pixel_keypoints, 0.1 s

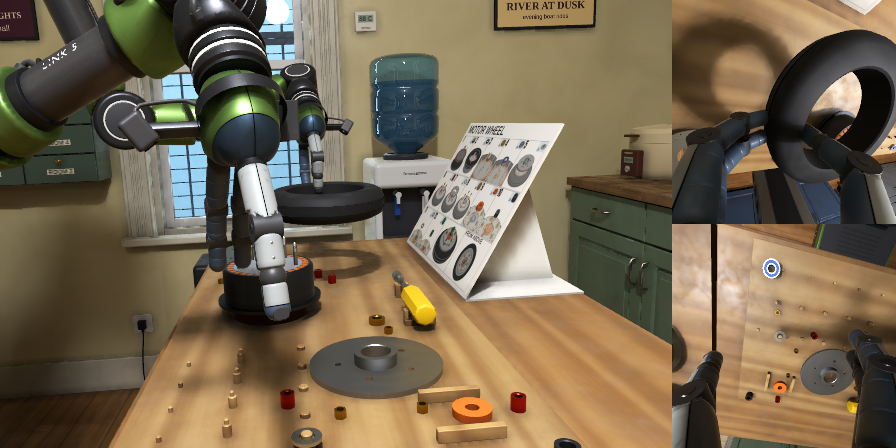R -68 38 443, 4 98 18, -38 -15 91, 126, tips 0 -75 146, 12 74 147, -12 74 147. L -36 -68 1027, 11 98 -15, 17 -17 -97, 29, tips 0 23 145, 12 -23 146, -12 -24 146. Base. Camera 284, -4 -98 -18

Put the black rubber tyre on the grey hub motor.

R401341500439608500394543500i500500500m500500500 L452335438459429440457437428t500471486i500525491m500526490 B500500500
